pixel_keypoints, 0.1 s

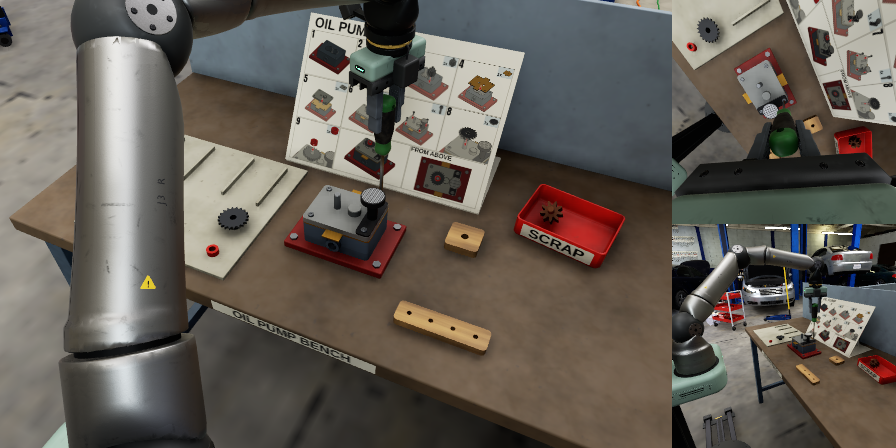R 75 -163 858, 1 71 70, 74 -48 47, 33. Camera 741, -1 -71 -70

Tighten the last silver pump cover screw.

R552234499545348506549337493
